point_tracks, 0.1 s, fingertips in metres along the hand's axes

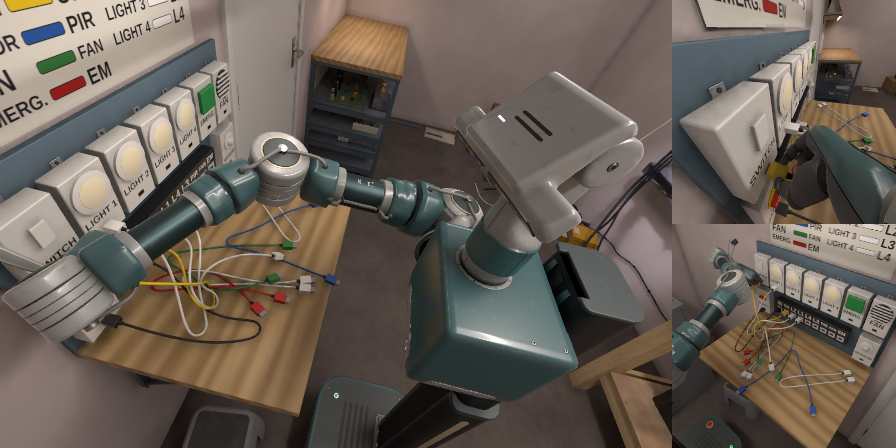R -430 74 523, -72 39 57, 18 -70 69, 6, tips 12 34 123, 15 65 126, 6 45 63, -10 43 56, -22 42 51. Base. Camera 738, 15 -69 -71
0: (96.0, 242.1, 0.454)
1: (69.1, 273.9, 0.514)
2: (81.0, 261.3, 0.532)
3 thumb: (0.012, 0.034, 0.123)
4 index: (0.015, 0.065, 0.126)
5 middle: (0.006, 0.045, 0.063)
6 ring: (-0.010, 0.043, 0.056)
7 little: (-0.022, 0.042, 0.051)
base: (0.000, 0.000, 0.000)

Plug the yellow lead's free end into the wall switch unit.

0: (85.3, 245.7, 0.450)
1: (60.1, 276.0, 0.511)
2: (69.4, 266.2, 0.525)
3 thumb: (0.019, 0.066, 0.107)
4 index: (0.023, 0.026, 0.106)
5 middle: (0.006, 0.045, 0.062)
6 ring: (-0.010, 0.044, 0.056)
7 little: (-0.022, 0.042, 0.050)
